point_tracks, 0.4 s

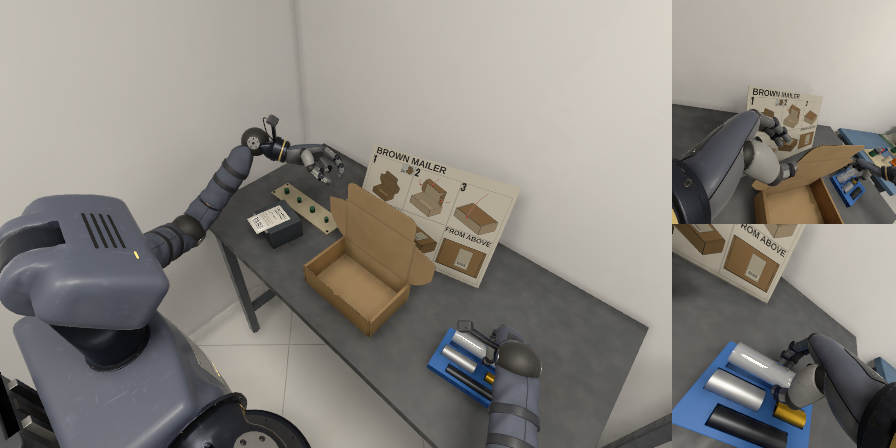R 358 303 839, -7 64 76, 63 -56 54, 30, tips 14 25 124, 23 70 126, 6 70 125, -10 43 56, -22 42 51. L -8 -128 946, 64 75 -16, -71 50 -49, 30, tips 15 -24 124, 23 -69 125, 6 -70 125, -10 -40 66, -22 -39 60. Base. Camera 865, -1 -70 -71
0: (511.2, 331.4, 0.747)
1: (483.9, 360.8, 0.825)
2: (492.4, 344.5, 0.852)
3: (0.014, 0.025, 0.124)
4: (0.023, 0.070, 0.126)
5: (0.006, 0.070, 0.125)
6: (-0.010, 0.043, 0.056)
7: (-0.022, 0.042, 0.051)
10: (303.7, 142.0, 0.964)
11: (325.2, 178.9, 0.933)
12: (338.9, 170.5, 0.958)
13: (0.015, -0.024, 0.124)
14: (0.023, -0.069, 0.125)
15: (0.006, -0.070, 0.125)
16: (-0.010, -0.040, 0.066)
17: (-0.022, -0.039, 0.060)
base: (0.000, 0.000, 0.000)

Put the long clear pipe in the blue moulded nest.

0: (509.0, 333.0, 0.755)
1: (485.1, 360.8, 0.835)
2: (491.1, 349.4, 0.854)
3: (0.015, 0.035, 0.122)
4: (0.023, 0.064, 0.124)
5: (0.006, 0.066, 0.124)
6: (-0.011, 0.042, 0.056)
7: (-0.021, 0.041, 0.052)
10: (303.6, 142.0, 0.964)
11: (325.1, 178.9, 0.933)
12: (338.9, 170.5, 0.958)
16: (-0.009, -0.040, 0.066)
17: (-0.021, -0.039, 0.060)
